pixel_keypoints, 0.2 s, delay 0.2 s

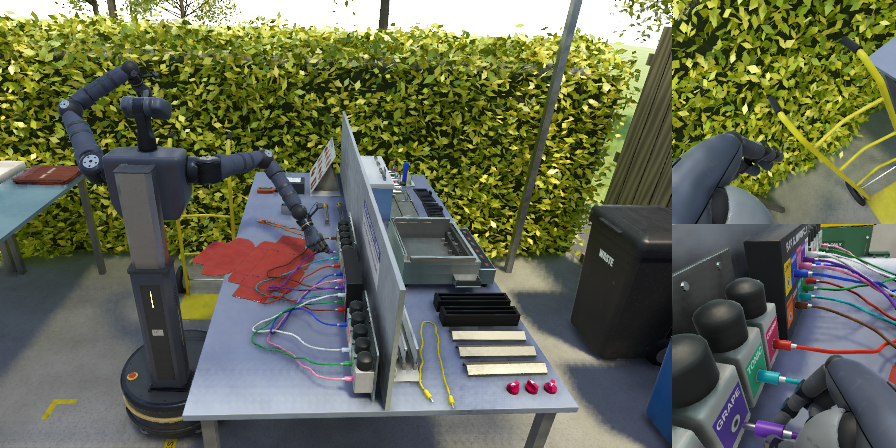R -37 121 2004, 61 70 37, 2 45 -89, 2, tips 16 35 124, 16 59 125, 6 45 63, -10 44 56, -22 42 50. L -917 -567 2137, -4 89 45, 6 45 -89, 96, tips 15 12 123, 21 -106 124, 4 -106 125, -13 -107 122, -28 -104 102. Base. Camera 1081, 4 -89 -45

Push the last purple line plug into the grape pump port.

R474511501492537498492539503t503515495i502486495m500500500r499500500l500500500 L309288500 B500500500
